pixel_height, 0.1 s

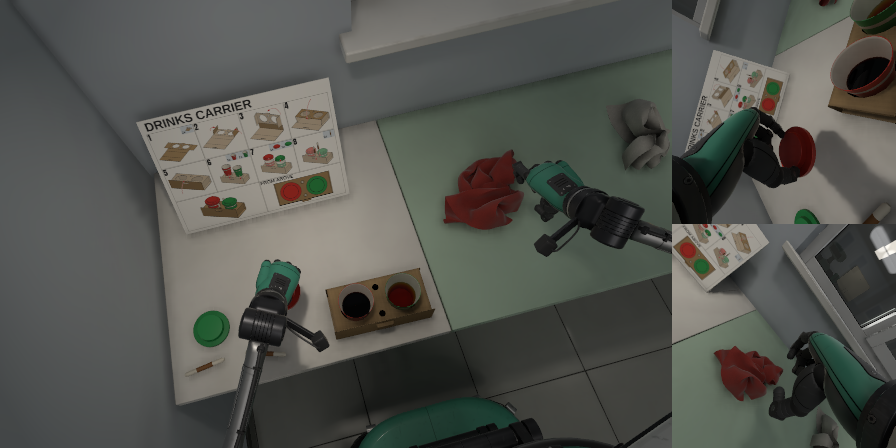R 335 818 436, 3 96 29, -47 -24 85, 31, tips 16 15 107, 16 78 108, 6 43 74, -10 40 66, -21 39 60. L -166 915 283, -31 94 14, -36 2 -93, 33, tips 15 -13 125, 15 -78 125, 6 -45 63, -10 -42 56, -22 -42 51. Base. Camera 1035, -5 90 42, 100 5 0

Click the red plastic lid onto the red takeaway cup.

R527194217500500500499t500500500i500500500m500500500r500500500l500500500 L301288134499517499485t501485498i501515498m500500500r500500500l500500500 B500500500
